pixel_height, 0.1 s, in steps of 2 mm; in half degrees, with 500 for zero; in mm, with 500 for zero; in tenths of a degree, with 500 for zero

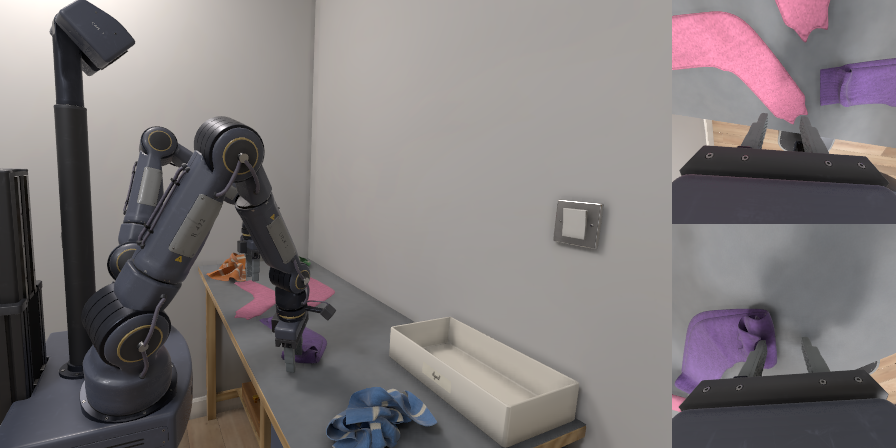R -81 448 856, 4 97 22, -18 23 -96, 49. L -254 348 1195, 0 100 0, 52 0 -85, 46. Base. Camera 1231, 1 14 99, 100 -4 0

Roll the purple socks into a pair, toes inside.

R295355391499500501500
